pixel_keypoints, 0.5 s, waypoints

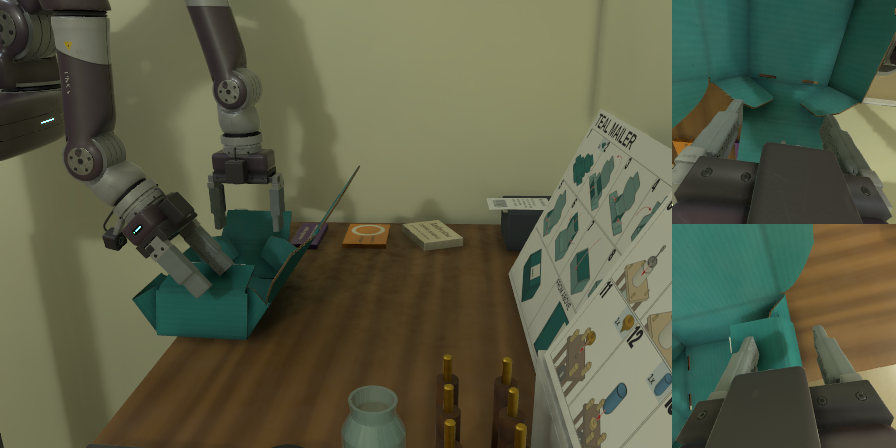R -174 70 867, 68 72 9, -21 32 -92, 67. L -149 -4 1070, 4 95 31, -97 -3 22, 94. Base. Camera 1225, -4 -95 -31

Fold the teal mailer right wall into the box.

R312482500385558499360595499 L413403500382500499445509505 B500500500
